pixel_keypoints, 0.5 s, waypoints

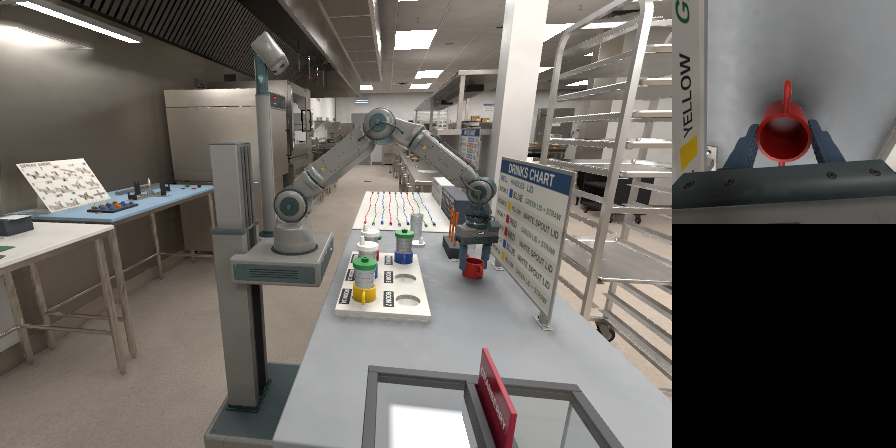R 407 122 1016, 0 97 26, -99 4 -15, 56. Base. Camera 422, 0 -97 -26

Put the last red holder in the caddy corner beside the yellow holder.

R618499428627561428603562432 B500500500
